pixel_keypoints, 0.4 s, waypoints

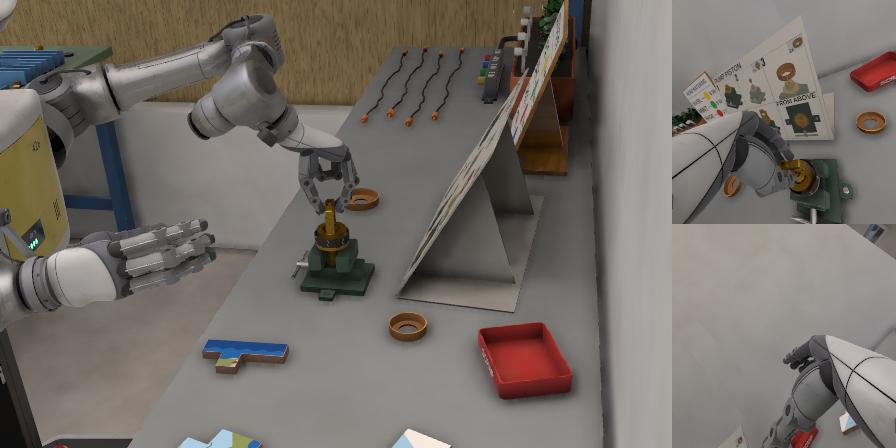R -187 6 956, 78 -36 51, 57 8 -82, 104, tips 9 -10 133, 25 112 135, 7 113 135, -11 113 131. L -12 -33 1343, 7 89 46, -95 20 -25, 15, tips 16 -36 134, 26 -66 135, 7 -69 136, -11 -43 71. Base. Camera 1557, -7 -88 -46

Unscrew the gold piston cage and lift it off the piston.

R244566500319500500363514500 L486365500487471500496466501t505461480i497519492m499522489r500500495 B500500500
